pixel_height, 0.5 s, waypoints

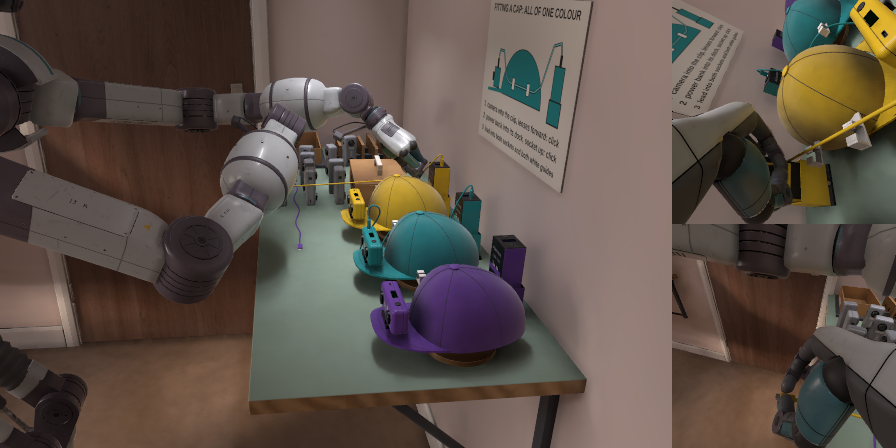R -255 478 1358, -48 88 -5, -11 -1 99, 0, tips 25 45 134, 28 71 136, 9 56 79. L 213 460 1421, 54 83 15, -46 14 88, 0, tips 23 -51 133, 28 -64 135, 9 -56 78. Base. Camera 573, 0 39 92, 100 0 0

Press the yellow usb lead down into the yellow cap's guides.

R237190090500500501501t503511494i501489494m500500500 L417177106500500501500t503488494i502511493m500500500 B500500500
